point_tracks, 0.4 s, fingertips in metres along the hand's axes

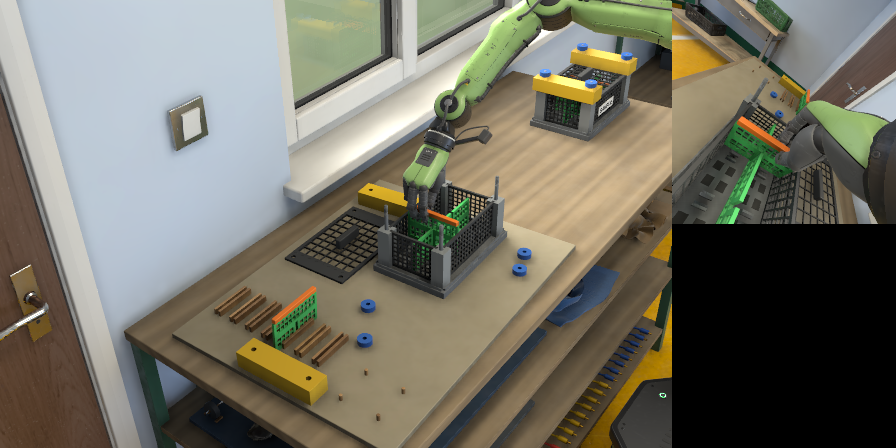R 182 -21 1664, -2 86 51, -62 39 -68, 0, tips 14 38 124, 23 54 125, 6 54 125, -10 43 56. Base. Camera 1037, -6 -83 -55
0: (427.5, 160.4, 1.603)
1: (425.7, 210.9, 1.671)
2: (420.3, 214.6, 1.657)
3 thumb: (0.014, 0.038, 0.124)
4 index: (0.023, 0.054, 0.125)
5 middle: (0.006, 0.054, 0.125)
6 ring: (-0.010, 0.043, 0.056)
base: (0.000, 0.000, 0.000)

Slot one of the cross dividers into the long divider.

0: (427.4, 164.7, 1.608)
1: (425.6, 214.9, 1.676)
2: (420.3, 218.5, 1.662)
3 thumb: (0.015, 0.052, 0.120)
4 index: (0.022, 0.047, 0.123)
5 middle: (0.005, 0.046, 0.122)
